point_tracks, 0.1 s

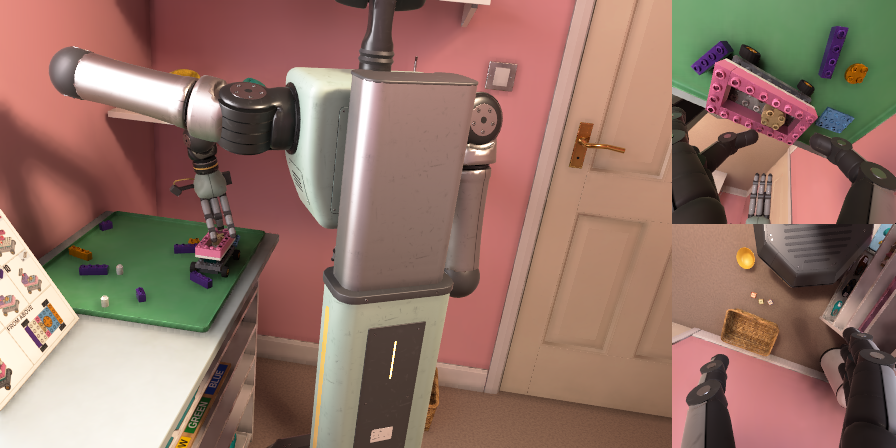R 73 93 1603, -9 92 39, -94 6 -34, 126, tips 0 -75 145, 23 74 147, 0 74 147, -23 74 147. L -300 -1 1478, 10 89 45, -32 -40 86, 55, tips 0 37 134, 23 -102 129, 0 -35 135, -23 -101 131. Base. Camera 716, 9 -92 -39
0: (366.2, 216.8, 1.556)
1: (385.5, 254.7, 1.627)
2: (336.8, 258.7, 1.578)
3: (0.000, -0.075, 0.145)
4: (0.023, 0.074, 0.147)
5: (0.000, 0.074, 0.147)
6: (-0.023, 0.074, 0.147)
10: (208.0, 179.3, 1.424)
11: (215.5, 217.0, 1.510)
12: (219.6, 228.5, 1.445)
13: (0.000, 0.037, 0.134)
14: (0.023, -0.102, 0.129)
15: (0.000, -0.035, 0.135)
16: (-0.023, -0.101, 0.131)
base: (0.000, 0.000, 0.000)

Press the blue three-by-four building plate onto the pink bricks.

0: (366.3, 216.8, 1.556)
1: (385.5, 254.7, 1.628)
2: (336.8, 258.7, 1.578)
10: (210.6, 178.4, 1.431)
11: (212.6, 215.5, 1.517)
12: (225.6, 225.9, 1.463)
13: (0.000, 0.037, 0.133)
14: (0.023, -0.103, 0.129)
15: (0.000, -0.036, 0.135)
16: (-0.023, -0.103, 0.129)
